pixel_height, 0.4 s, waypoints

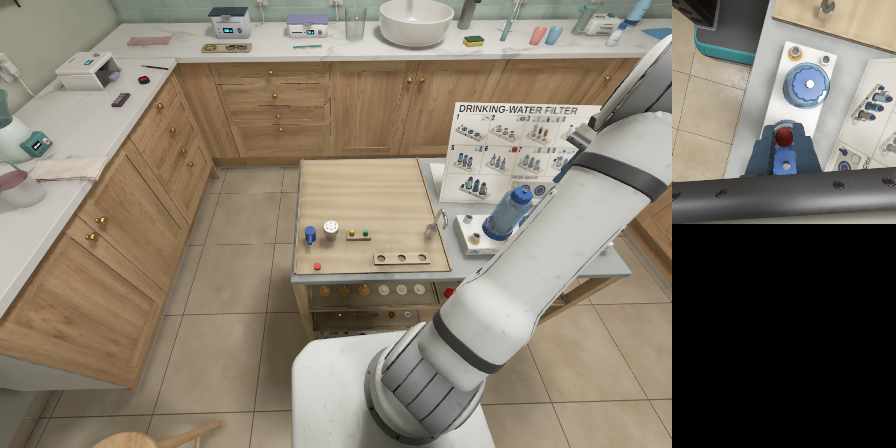R 522 458 470, -25 96 -10, -38 0 93, 18. Base. Camera 703, 0 80 61, 100 0 0

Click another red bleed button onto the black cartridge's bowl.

R581176244501484500492 B500500500
